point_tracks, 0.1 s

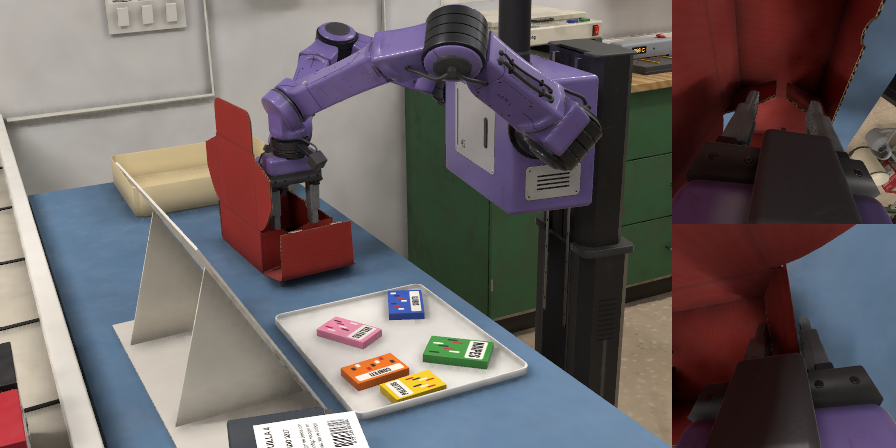R -170 -7 1724, -41 91 9, -45 -28 85, 38. L -75 -11 1559, 3 92 38, 92 -18 35, 61. Base. Camera 1481, -5 -94 -34
0: (273.9, 164.5, 1.713)
1: (255.2, 223.6, 1.700)
2: (244.7, 215.4, 1.749)
10: (289.9, 153.7, 1.513)
11: (314.1, 213.2, 1.573)
12: (272.0, 221.0, 1.545)
base: (0.000, 0.000, 0.000)

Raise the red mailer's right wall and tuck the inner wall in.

0: (272.9, 164.6, 1.718)
1: (253.1, 223.0, 1.709)
2: (243.5, 214.9, 1.754)
10: (290.1, 158.7, 1.516)
11: (314.5, 217.9, 1.576)
12: (272.1, 225.9, 1.547)
